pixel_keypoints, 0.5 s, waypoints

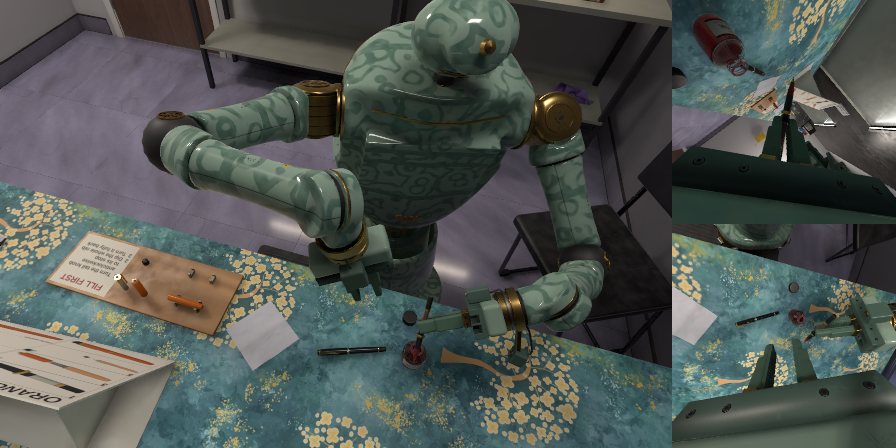R 48 104 633, 28 62 73, 96 -25 -15, 24. L 153 173 684, -94 24 24, -25 0 -97, 9. Base. Camera 1563, 3 -61 -79

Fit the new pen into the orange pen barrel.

R480529503513610468523574509 L656642520582642522583658496
